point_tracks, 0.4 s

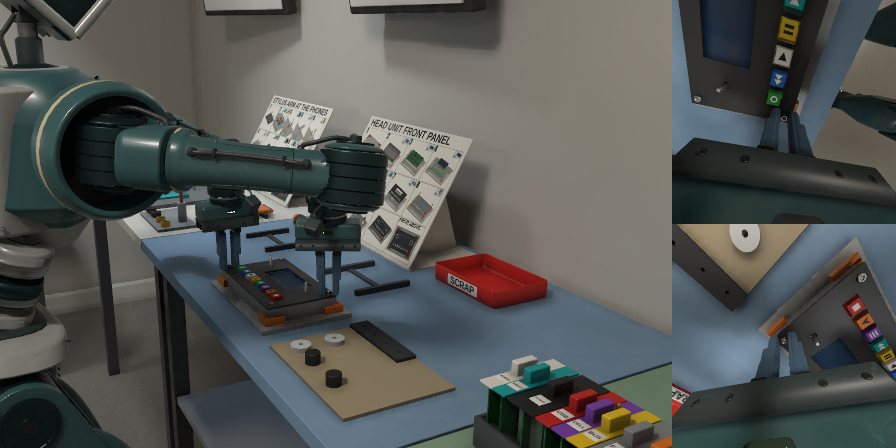R -12 111 1269, 1 96 27, -100 -1 4, 13. L -206 75 1400, 0 96 27, -88 13 -45, 13. Base. Camera 507, 0 -96 -27
0: (327.3, 220.3, 1.237)
1: (337.3, 286.3, 1.269)
2: (318.6, 286.1, 1.270)
10: (225.6, 201.3, 1.367)
11: (220.3, 262.9, 1.392)
12: (236.3, 260.3, 1.407)
base: (0.000, 0.000, 0.000)

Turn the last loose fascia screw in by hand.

0: (327.1, 220.1, 1.236)
1: (333.5, 286.1, 1.269)
2: (322.1, 285.9, 1.270)
10: (225.5, 201.0, 1.367)
11: (223.4, 262.1, 1.395)
12: (233.2, 260.5, 1.404)
